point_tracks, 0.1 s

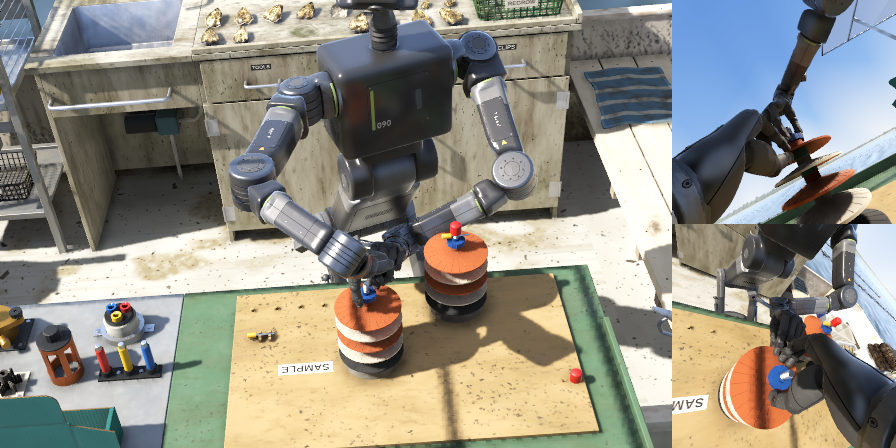R 63 139 1915, 8 77 64, 47 -59 65, 46, tips 15 16 124, 24 78 126, 7 77 126, -10 40 66, -22 39 60. L 80 128 1984, -22 78 -59, 13 62 77, 0, tips 15 -40 124, 17 -53 125, 7 -45 63, -10 -43 56, -22 -42 51. Base. Camera 1538, -8 -77 -64
0: (362.4, 247.0, 1.839)
1: (358.5, 301.3, 1.894)
2: (373.0, 280.8, 1.937)
3: (0.015, 0.016, 0.124)
4: (0.024, 0.078, 0.126)
5: (0.007, 0.077, 0.126)
6: (-0.010, 0.040, 0.066)
7: (-0.022, 0.039, 0.060)
10: (383.3, 238.6, 2.055)
11: (373.3, 285.8, 1.992)
12: (372.4, 280.4, 1.977)
13: (0.015, -0.040, 0.124)
14: (0.017, -0.053, 0.125)
15: (0.007, -0.045, 0.063)
16: (-0.010, -0.043, 0.056)
17: (-0.022, -0.042, 0.051)
base: (0.000, 0.000, 0.000)

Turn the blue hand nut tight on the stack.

0: (362.5, 247.1, 1.839)
1: (359.6, 299.9, 1.897)
2: (372.0, 282.4, 1.934)
3: (0.015, 0.021, 0.124)
4: (0.023, 0.072, 0.126)
5: (0.006, 0.072, 0.125)
7: (-0.021, 0.040, 0.059)
10: (383.3, 238.9, 2.056)
11: (373.3, 286.4, 1.993)
12: (372.4, 281.1, 1.978)
13: (0.018, -0.070, 0.109)
14: (0.024, -0.018, 0.103)
16: (-0.011, -0.043, 0.056)
